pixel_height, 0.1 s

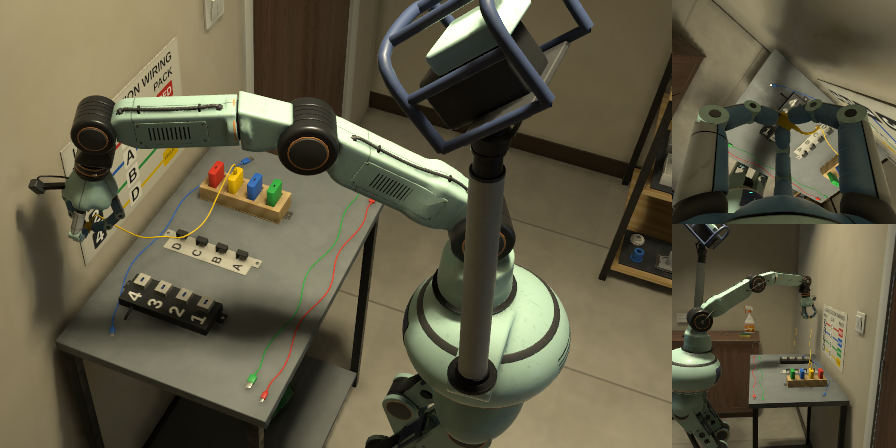R -396 1155 1121, -20 98 -1, 20 5 98, 15, tips 0 -16 131, 14 6 132, -14 6 132. Base. Camera 1435, 4 70 71, 100 -5 0

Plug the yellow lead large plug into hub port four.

R086229281500500500486t500500499i496499498m504499498 B500500500
